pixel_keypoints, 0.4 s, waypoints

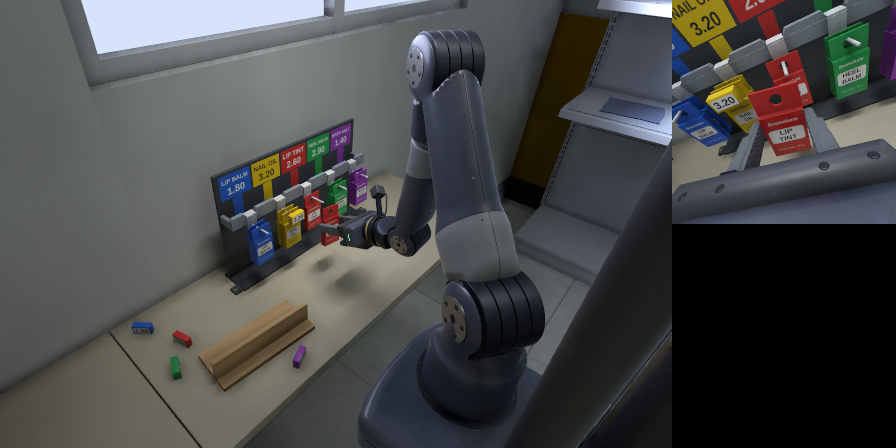R -6 0 988, -69 -10 71, 70 -34 63, 49. Base. Camera 737, 2 -80 -59

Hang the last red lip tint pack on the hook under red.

R530501538485495534502480527 B500500500
